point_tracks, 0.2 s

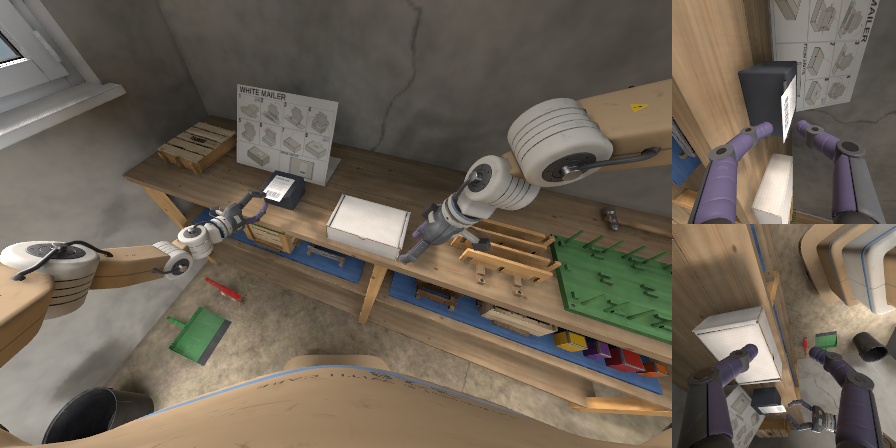R 173 49 517, -24 45 86, -57 65 -50, 60, tips 0 -39 146, 0 38 147. L -239 -74 737, 51 -51 69, 8 -77 -63, 26, tips 0 22 146, 0 -21 146. Base. Head 0 52. Camera 620, 0 -61 -79
0: (444.3, 220.4, 0.414)
1: (416.7, 232.7, 0.537)
2: (402.6, 256.9, 0.497)
3: (0.000, -0.039, 0.146)
4: (0.000, 0.038, 0.147)
10: (232.4, 218.6, 0.654)
11: (261.5, 194.5, 0.723)
12: (263.2, 206.1, 0.752)
13: (0.000, 0.022, 0.146)
14: (0.000, -0.021, 0.146)
base: (0.000, 0.000, 0.000)
head: (-0.001, 0.909)

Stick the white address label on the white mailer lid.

0: (444.3, 220.4, 0.414)
1: (416.7, 232.7, 0.537)
2: (402.6, 257.0, 0.496)
4: (0.000, 0.038, 0.146)
10: (237.8, 215.3, 0.668)
11: (265.9, 192.0, 0.737)
12: (267.3, 203.5, 0.766)
